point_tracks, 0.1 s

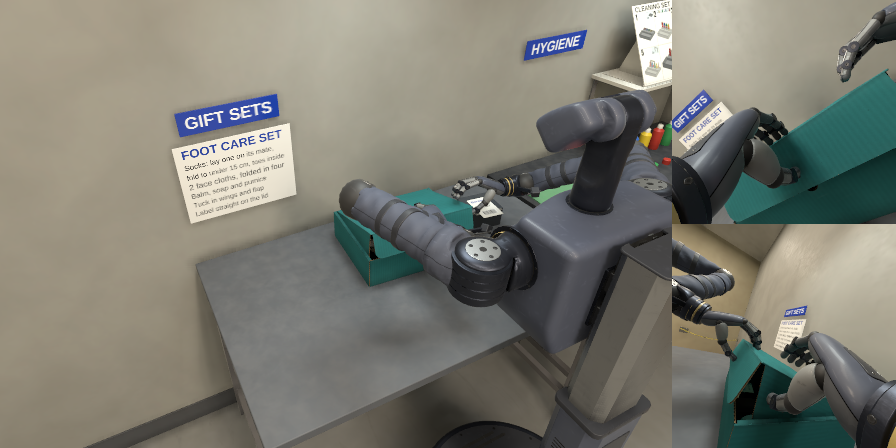R 406 -63 1498, -73 68 3, -65 -69 -34, 60, tips 15 9 124, 21 84 125, 4 84 125, -12 84 122, -27 87 109. L 260 4 1422, -21 29 93, 31 92 -22, 55, tips 15 -12 125, 21 -82 126, 4 -82 126, -13 -79 122, -27 -80 109. Base. Camera 1809, -3 -81 -58
0: (492.4, 176.9, 1.494)
1: (471.1, 211.8, 1.511)
2: (456.9, 193.9, 1.484)
3: (0.015, 0.009, 0.124)
4: (0.021, 0.084, 0.125)
5: (0.004, 0.084, 0.125)
6: (-0.012, 0.084, 0.122)
7: (-0.027, 0.087, 0.109)
10: (438.9, 211.6, 1.310)
11: (426.7, 235.9, 1.414)
12: (417.9, 212.8, 1.430)
13: (0.015, -0.012, 0.125)
14: (0.021, -0.082, 0.126)
15: (0.004, -0.082, 0.126)
16: (-0.013, -0.079, 0.122)
17: (-0.027, -0.080, 0.109)
base: (0.000, 0.000, 0.000)

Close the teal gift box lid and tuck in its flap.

0: (492.3, 177.0, 1.495)
1: (471.0, 211.8, 1.512)
2: (456.8, 194.0, 1.485)
10: (438.4, 211.1, 1.311)
11: (425.3, 232.7, 1.417)
12: (418.6, 214.5, 1.429)
13: (0.015, -0.015, 0.125)
14: (0.021, -0.081, 0.126)
15: (0.004, -0.080, 0.125)
16: (-0.013, -0.078, 0.122)
17: (-0.027, -0.079, 0.109)
